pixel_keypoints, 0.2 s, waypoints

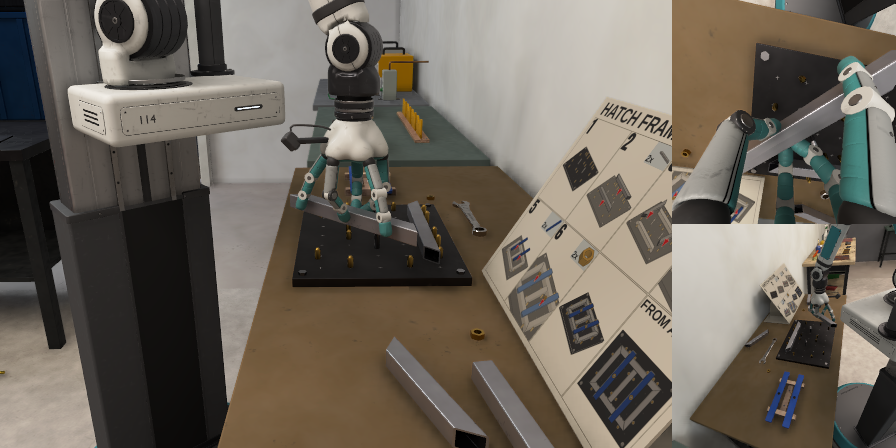R 28 -21 898, 1 94 34, 69 -25 68, 19, tips 0 -19 145, 91 -30 145, 8 14 145, -8 14 144, -91 -30 145. Base. Camera 1255, -1 -94 -34

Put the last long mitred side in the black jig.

R512364525506474532517469518t500530478i499501500m498475486r502476487l501501500
